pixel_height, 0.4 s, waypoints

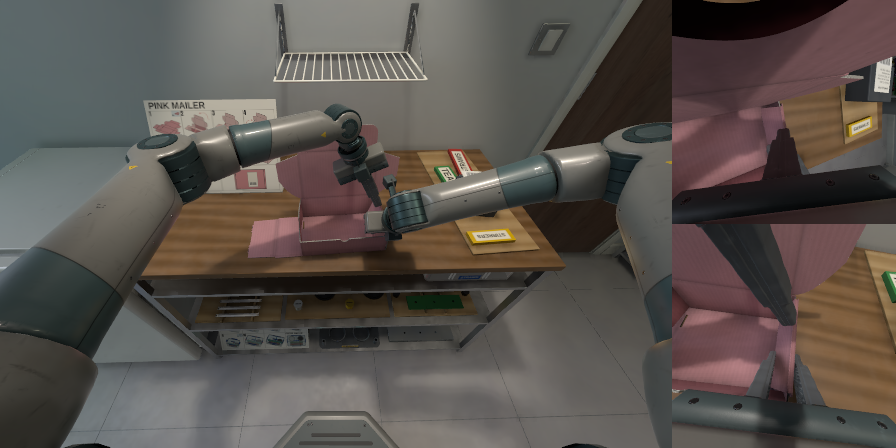R 127 566 500, -4 83 56, 100 0 7, 30. L 117 501 551, 41 91 4, 91 -41 6, 0. Base. Head 0 47. Camera 604, 0 74 68, 100 0 0

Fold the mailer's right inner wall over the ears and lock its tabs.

R379229037500500500499 L376200106501500500500 B500500500
